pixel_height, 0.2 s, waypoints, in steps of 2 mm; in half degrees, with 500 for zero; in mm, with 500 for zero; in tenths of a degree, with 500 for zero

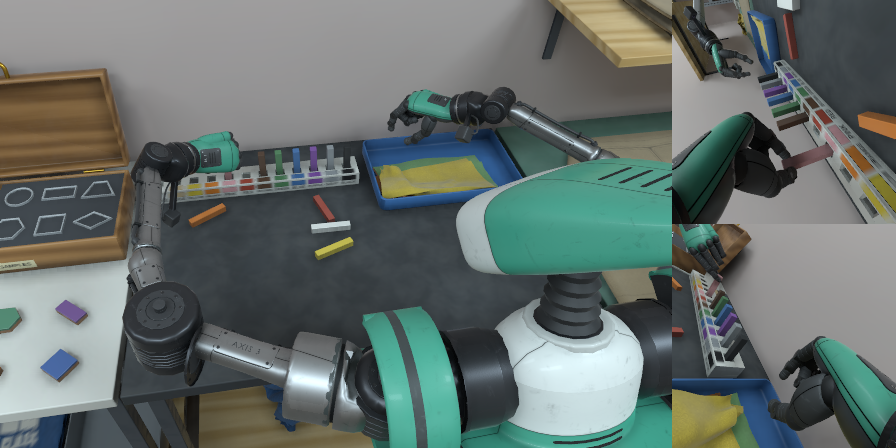R 145 689 949, -41 88 24, -77 -48 43, 17, tips 15 24 124, 15 69 126, 6 43 74, -10 40 66, -21 39 59. L -226 694 875, -11 49 86, -99 -4 -11, 2, tips 15 -35 124, 16 -60 126, 7 -44 64, -10 -42 57, -22 -42 52. Base. Camera 1593, 1 72 70, 100 -1 0

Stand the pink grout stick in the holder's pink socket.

R400132452t501501499i500500500m500500500r501500500l500500500 L224156447500500500498t500493498i501507497m500500500r500500500l501501501 B500500500
